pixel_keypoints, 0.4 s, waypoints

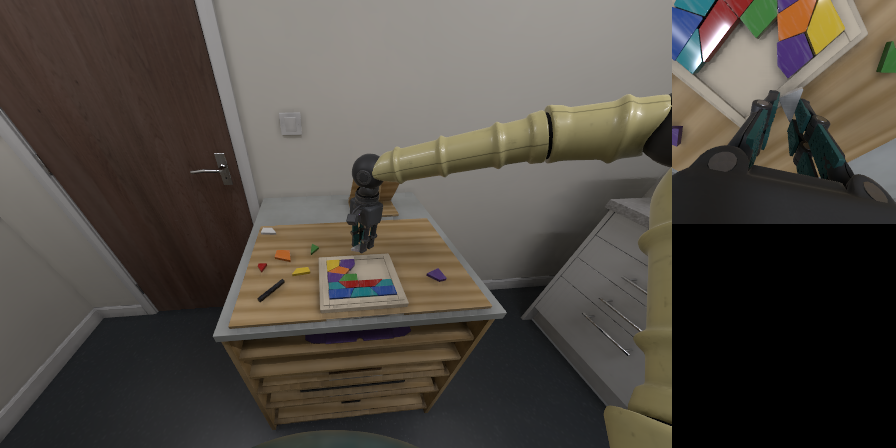R 83 56 694, 0 81 59, -60 -47 65, 23. Base. Camera 531, 0 -82 -58

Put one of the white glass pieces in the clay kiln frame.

R526500429528553444517545428 B500500500
